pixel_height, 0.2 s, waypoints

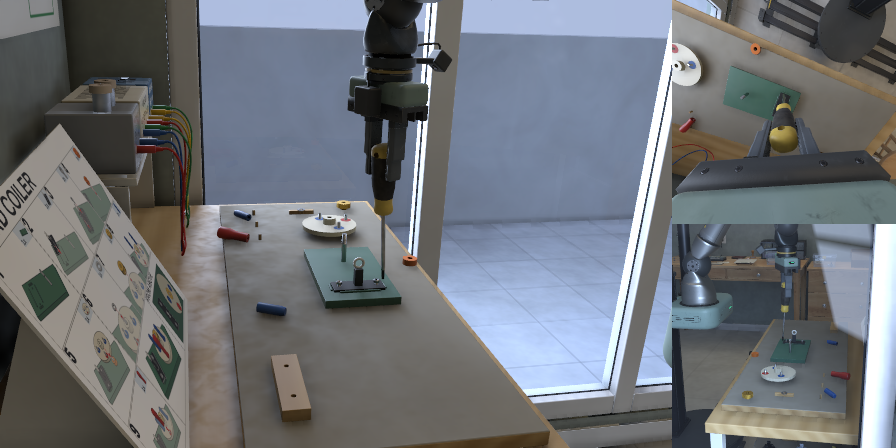R 72 220 882, 0 100 0, 61 0 -79, 32. Base. Camera 429, 1 32 95, 100 -3 0

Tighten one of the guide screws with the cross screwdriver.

R383167210500554500491
